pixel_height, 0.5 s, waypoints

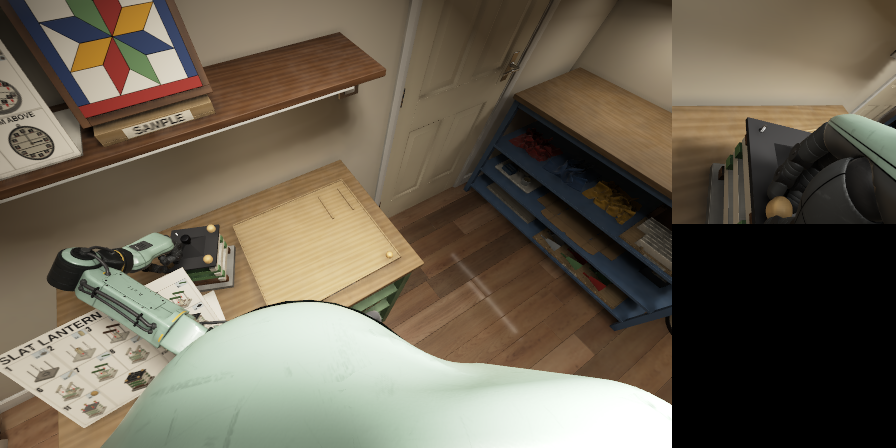R -492 746 356, -1 100 0, 40 0 92, 14, tips 20 40 148, 31 73 150, 8 73 150, -13 52 67. Base. Camera 936, 0 83 55, 100 0 0

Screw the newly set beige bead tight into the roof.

R167263190500547499486t501511496i499494498m501494497r500499501 B500500500
